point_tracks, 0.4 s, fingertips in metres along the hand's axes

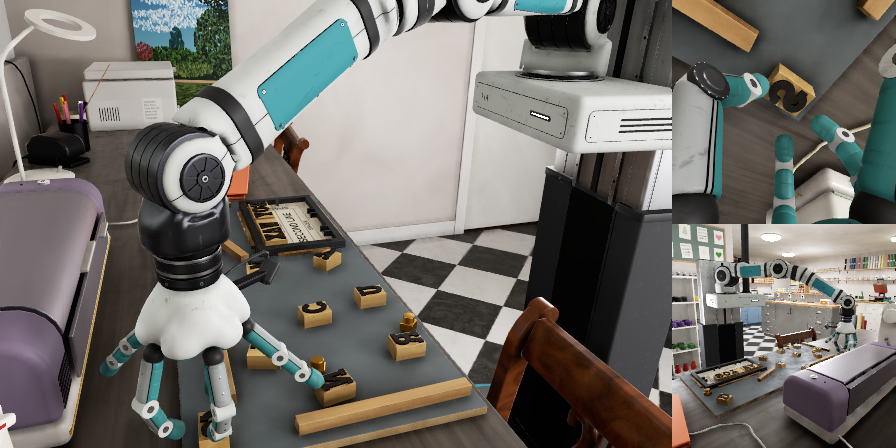R -135 186 546, -1 93 37, -6 37 -93, 50, tips 0 -33 147, 111 -36 131, 20 27 146, -19 27 146, -113 -36 129. Base. Camera 436, 1 -93 -37
0: (192.1, 302.8, 0.501)
1: (212.0, 383.1, 0.579)
2: (191.9, 430.5, 0.513)
3 thumb: (0.000, -0.033, 0.147)
4 index: (0.111, -0.036, 0.131)
5 middle: (0.020, 0.027, 0.146)
6 ring: (-0.019, 0.027, 0.146)
7 little: (-0.113, -0.036, 0.129)
base: (0.000, 0.000, 0.000)

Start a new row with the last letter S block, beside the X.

0: (192.5, 301.5, 0.503)
1: (212.3, 381.8, 0.580)
2: (192.2, 428.8, 0.515)
4 index: (0.113, -0.037, 0.129)
6 ring: (-0.019, 0.026, 0.146)
